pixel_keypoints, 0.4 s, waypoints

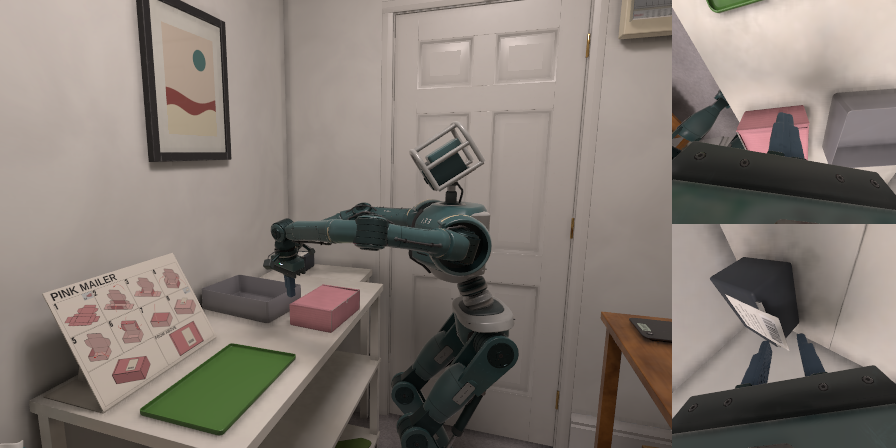R -215 150 2057, -24 49 84, -22 81 -54, 36. L -141 215 1336, 7 94 32, -71 -18 69, 0. Base. Camera 574, -1 -99 -17

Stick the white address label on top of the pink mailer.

R461527509 L450548500452598502458603498 B500500500
